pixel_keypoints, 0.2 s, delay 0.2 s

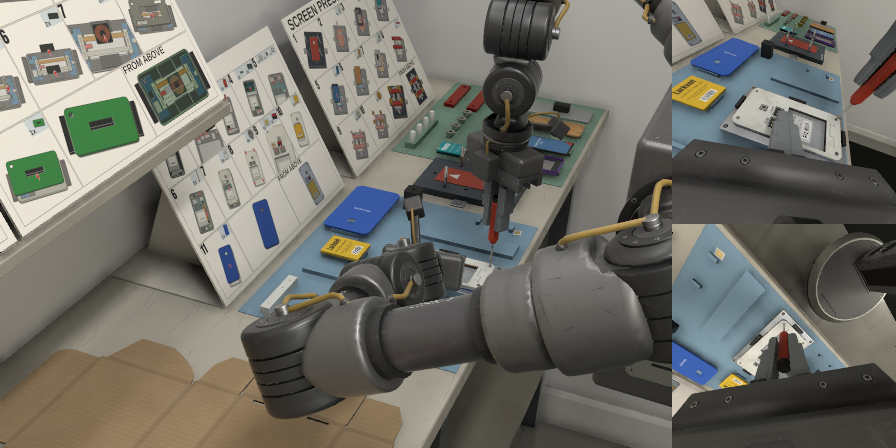R 231 -7 1517, -3 87 49, 58 41 -70, 14. L 137 54 1536, 19 -5 98, 97 15 -18, 0. Base. Camera 823, 4 -87 -49

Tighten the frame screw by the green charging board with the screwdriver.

R666378500657486498658496502 L582569502600561501584557502
